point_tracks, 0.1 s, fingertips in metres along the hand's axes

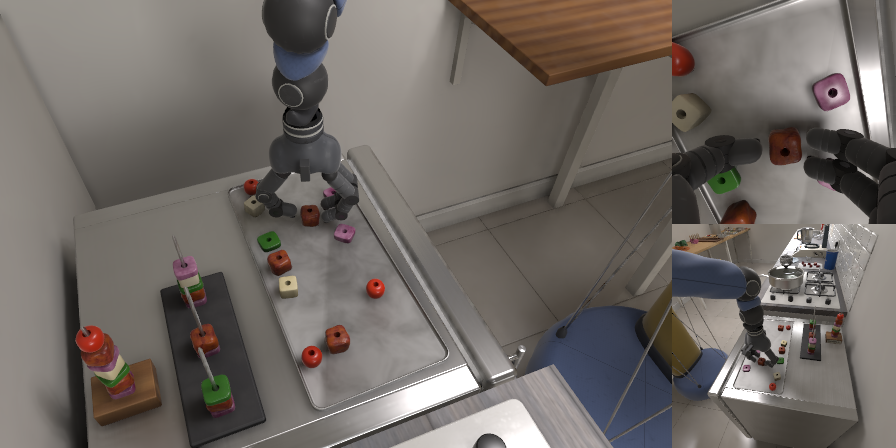R -46 -18 928, 1 67 74, 100 -3 2, 40, tips 0 -32 159, 15 30 160, -15 31 161. Camera 1548, -1 -67 -74
0: (304.7, 159.9, 0.839)
1: (291.0, 213.1, 0.927)
2: (325.7, 211.9, 0.928)
3 thumb: (0.000, -0.032, 0.159)
4 index: (0.015, 0.030, 0.160)
5 middle: (-0.015, 0.031, 0.161)

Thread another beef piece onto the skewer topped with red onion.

0: (305.6, 164.1, 0.846)
1: (291.5, 216.6, 0.934)
2: (326.3, 215.6, 0.935)
3 thumb: (0.000, -0.033, 0.159)
